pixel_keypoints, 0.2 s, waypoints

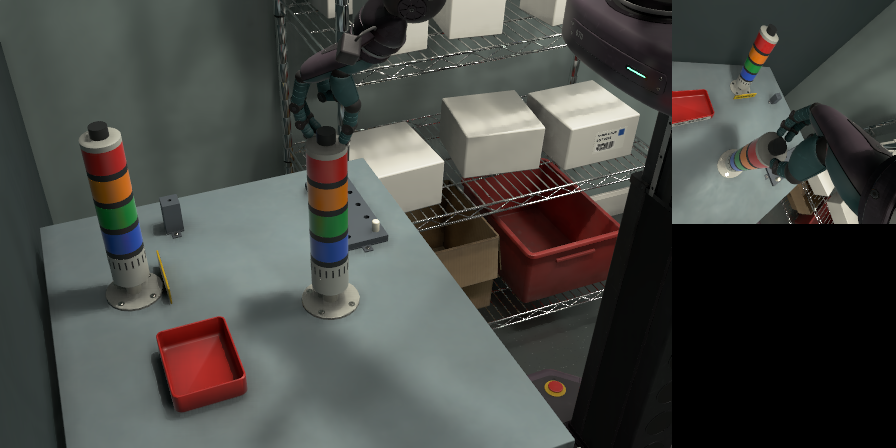R -11 -124 1049, 3 80 60, -86 -29 42, 35, tips 15 22 124, 24 72 125, 6 71 125, -10 40 61, -22 40 55. Base. Camera 833, -2 -80 -60

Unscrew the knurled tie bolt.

R487231495499371490479346500t500500500i500500500m500500500r500501502l500500502 B500500500
